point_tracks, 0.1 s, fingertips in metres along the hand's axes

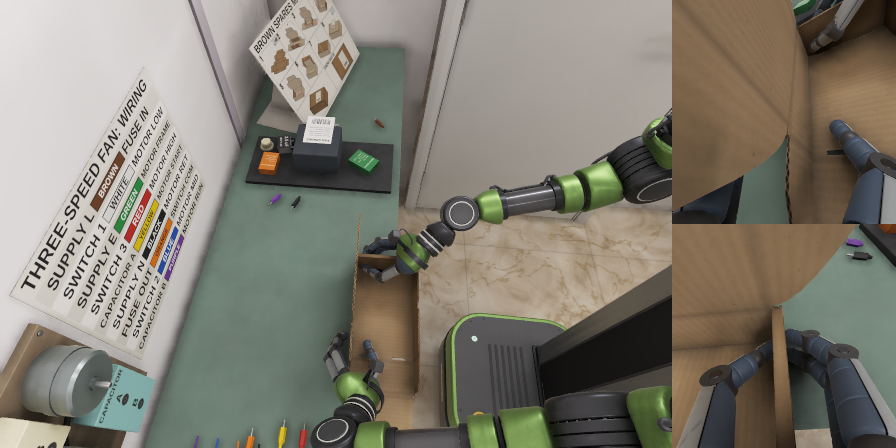R 73 88 906, -79 22 57, 12 -86 49, 4, tips 0 -13 144, 12 8 146, -12 8 146. L 17 240 791, -21 -55 81, 85 29 43, 44, tips 0 58 144, 12 -4 143, -12 -3 143. Base. Camera 1706, -4 -52 -85
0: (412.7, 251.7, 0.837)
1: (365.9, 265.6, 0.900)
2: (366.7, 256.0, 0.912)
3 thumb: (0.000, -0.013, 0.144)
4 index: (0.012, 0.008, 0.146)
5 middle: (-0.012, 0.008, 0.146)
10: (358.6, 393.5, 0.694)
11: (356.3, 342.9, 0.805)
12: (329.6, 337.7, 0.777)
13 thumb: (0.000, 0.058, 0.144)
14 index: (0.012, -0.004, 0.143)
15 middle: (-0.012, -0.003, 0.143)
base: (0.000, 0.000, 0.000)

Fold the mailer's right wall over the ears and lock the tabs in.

0: (414.2, 256.0, 0.847)
1: (367.2, 267.6, 0.909)
2: (367.9, 259.9, 0.919)
3 thumb: (0.000, -0.001, 0.139)
4 index: (0.012, -0.002, 0.141)
5 middle: (-0.012, -0.004, 0.140)
10: (359.7, 394.6, 0.693)
11: (357.8, 344.8, 0.806)
12: (327.5, 339.0, 0.774)
13 thumb: (0.000, 0.036, 0.146)
14 index: (0.012, -0.031, 0.147)
15 middle: (-0.012, -0.030, 0.147)
